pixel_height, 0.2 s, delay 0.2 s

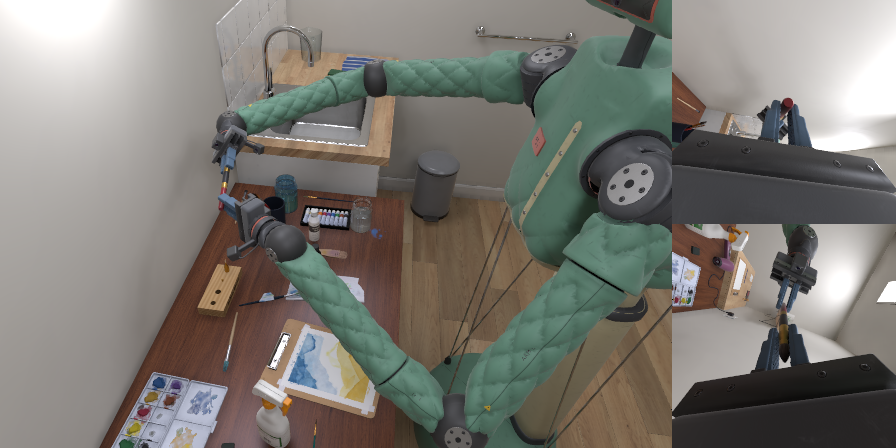R -263 679 977, 11 1 -99, 58 -81 6, 14. L -244 681 839, -74 -1 67, 0 -100 -1, 12. Base. Camera 1130, 2 66 75, 100 -2 0

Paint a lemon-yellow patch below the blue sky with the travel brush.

R226167451500500500521 L224201449500500500488 B500500500
